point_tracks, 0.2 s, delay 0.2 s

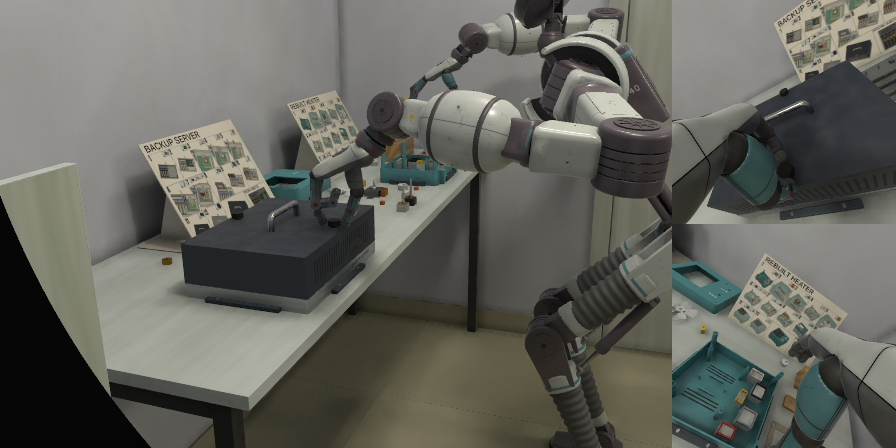R 348 -408 2380, 4 96 29, -92 -8 38, 119, tips 21 -28 143, 30 144 145, 6 145 145. L -3 -14 1451, -2 95 30, 99 6 -13, 14, tips 21 -35 152, 24 -84 154, 9 -55 88. Base. Camera 1325, -4 -96 -29
0: (436.1, 69.2, 2.345)
1: (455.8, 105.0, 2.354)
2: (416.5, 104.4, 2.407)
3: (0.021, -0.028, 0.143)
4: (0.030, 0.144, 0.145)
5: (0.006, 0.145, 0.145)
10: (334.6, 160.6, 1.415)
11: (341.7, 217.0, 1.449)
12: (325.7, 216.1, 1.454)
13: (0.021, -0.035, 0.152)
14: (0.024, -0.084, 0.154)
15: (0.009, -0.055, 0.088)
base: (0.000, 0.000, 0.000)

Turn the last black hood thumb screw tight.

3: (0.022, -0.028, 0.143)
5: (0.006, 0.144, 0.146)
10: (334.6, 160.6, 1.415)
11: (338.4, 216.8, 1.450)
12: (329.0, 216.2, 1.453)
13: (0.020, -0.047, 0.150)
14: (0.026, -0.072, 0.152)
15: (0.009, -0.055, 0.087)
